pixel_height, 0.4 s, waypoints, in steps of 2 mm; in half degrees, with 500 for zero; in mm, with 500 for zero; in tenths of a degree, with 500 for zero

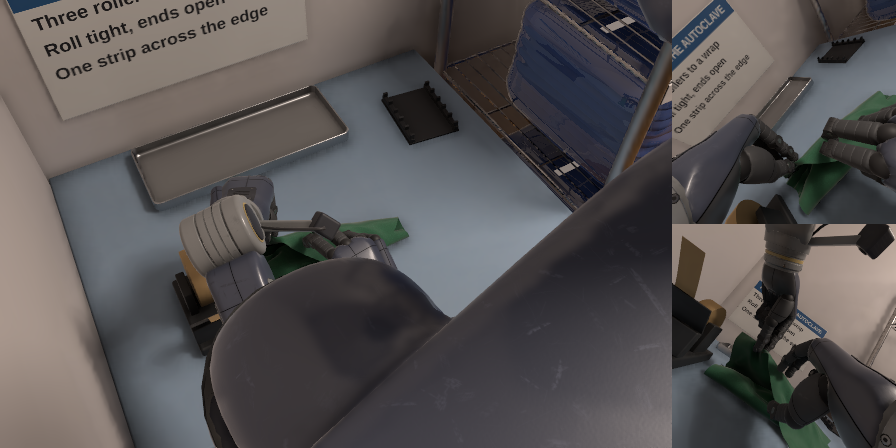R -42 737 529, -46 58 67, -33 -81 48, 42, tips 15 19 124, 24 75 125, 6 75 126, -10 40 66, -21 39 60. L -120 707 552, -1 99 17, 3 17 -98, 0, tips 15 -42 125, 26 -49 125, 4 -48 126, -10 -43 56, -22 -42 51. Base. Camera 1643, -3 78 62, 100 3 0

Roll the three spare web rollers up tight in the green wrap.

R310247452501501501501t500500500i500500500m500500500r500500500l500500500 L263232468t502475489i493511495m500511493r500500500l501500500 B500500500
